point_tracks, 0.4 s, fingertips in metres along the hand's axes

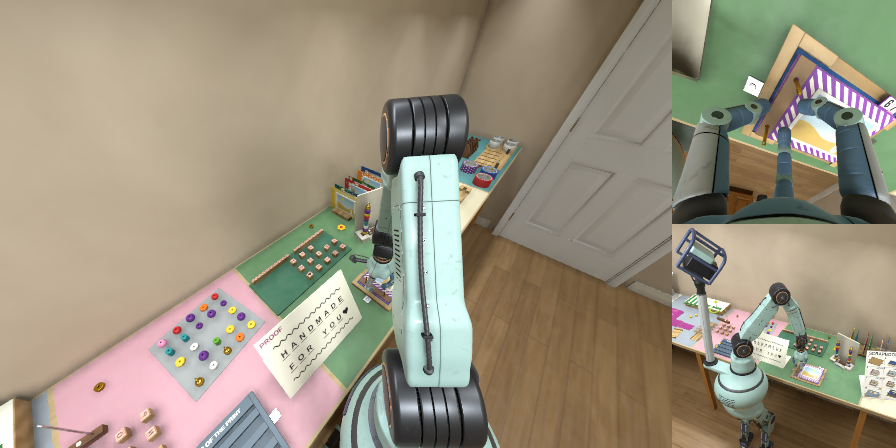R 143 214 798, 0 74 67, 69 -49 54, 36, tips 0 -26 146, 22 13 146, -22 14 146. Base. Camera 741, 0 -74 -67
0: (379.7, 262.0, 0.718)
1: (370.5, 288.1, 0.783)
2: (379.8, 278.2, 0.814)
3 thumb: (0.000, -0.026, 0.146)
4 index: (0.022, 0.013, 0.146)
5 middle: (-0.022, 0.014, 0.146)
base: (0.000, 0.000, 0.000)

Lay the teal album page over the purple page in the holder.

0: (377.5, 238.6, 0.701)
1: (367.4, 267.4, 0.765)
2: (377.0, 258.3, 0.796)
5 middle: (-0.022, 0.013, 0.146)
